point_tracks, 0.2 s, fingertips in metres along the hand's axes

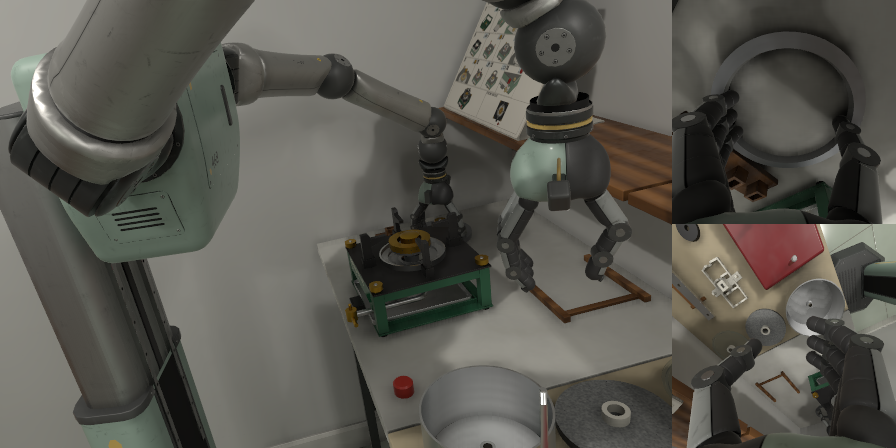R 241 45 580, 16 91 39, -95 3 32, 51, tips 0 -35 145, 23 33 146, 0 34 147, -23 33 147. L 282 16 1477, 15 90 40, 81 12 -57, 111, tips 0 67 147, 23 -57 148, 0 -62 149, -23 -57 148. Base. Camera 1448, -17 -91 -38
0: (558.1, 158.9, 0.534)
1: (594.6, 264.7, 0.569)
2: (523.5, 265.3, 0.592)
3 thumb: (0.000, -0.035, 0.145)
4 index: (0.023, 0.033, 0.146)
5 middle: (0.000, 0.034, 0.147)
6 ring: (-0.023, 0.033, 0.147)
10: (434.7, 188.1, 1.428)
11: (460.5, 231.9, 1.439)
12: (416.4, 225.8, 1.514)
13 thumb: (0.000, 0.067, 0.147)
14 index: (0.023, -0.057, 0.148)
15 middle: (0.000, -0.062, 0.149)
16 ring: (-0.023, -0.057, 0.148)
base: (0.000, 0.000, 0.000)

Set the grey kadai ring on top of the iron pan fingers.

0: (558.4, 158.8, 0.534)
1: (595.3, 264.5, 0.569)
2: (523.6, 265.1, 0.592)
4 index: (0.023, 0.033, 0.147)
6 ring: (-0.023, 0.034, 0.146)
10: (435.1, 189.3, 1.429)
11: (463.0, 233.7, 1.436)
12: (413.9, 226.3, 1.519)
13 thumb: (0.000, 0.074, 0.144)
14 index: (0.023, -0.065, 0.147)
15 middle: (0.000, -0.069, 0.148)
16 ring: (-0.023, -0.065, 0.147)
